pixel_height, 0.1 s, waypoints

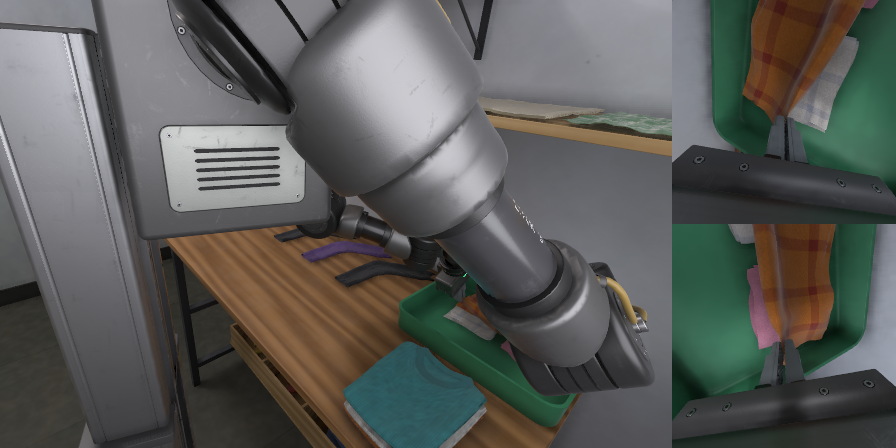R 477 523 553, 36 90 25, 68 -44 59, 6. L 348 531 762, 34 89 30, -67 46 -59, 2. Base. Camera 585, 2 41 91, 100 -5 0

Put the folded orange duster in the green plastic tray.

R551359052498500503502 L456297047498500503498 B500500501
